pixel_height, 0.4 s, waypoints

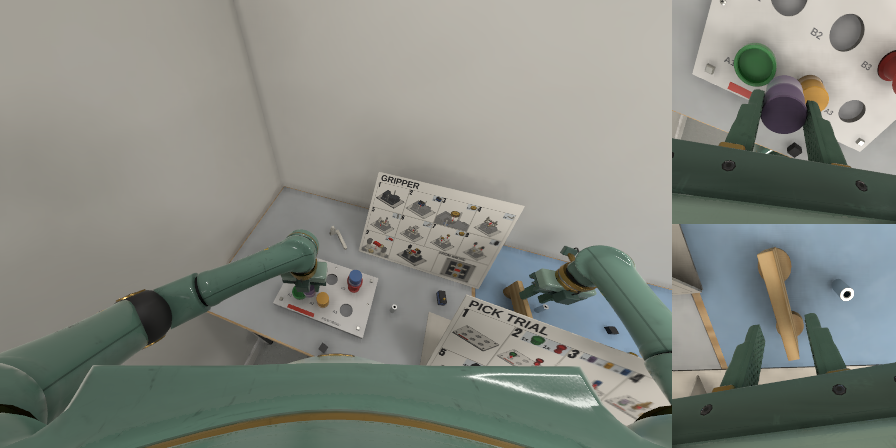R 571 644 220, -1 100 1, 98 2 -22, 40. L -79 628 244, 0 100 0, 100 0 -7, 38. Base. Head 0 53. Camera 738, 0 80 60, 100 0 0

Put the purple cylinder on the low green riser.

R533296094501499500500 L297284092499501500489 B500500500 E501500
